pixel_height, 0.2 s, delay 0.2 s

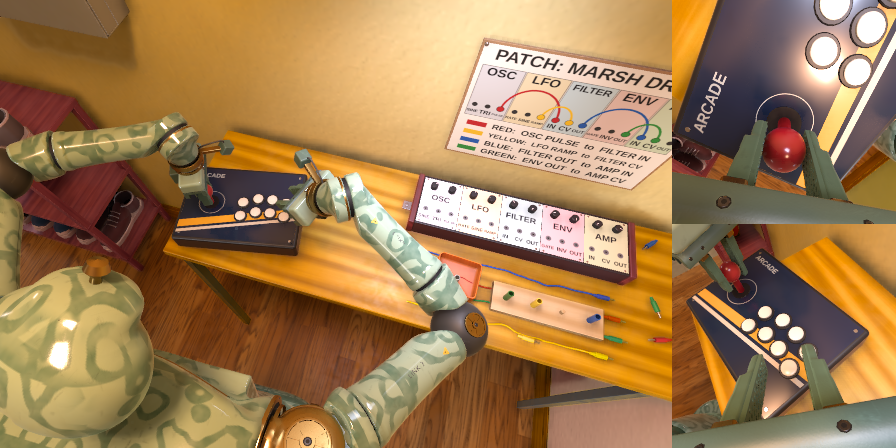R -116 733 441, -60 68 42, 58 1 82, 34. L -321 802 495, 0 100 0, 17 0 -98, 33. Base. Camera 897, -2 89 46, 100 2 0

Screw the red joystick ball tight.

R287197164500500500500 L206192096499548499468 B500500500
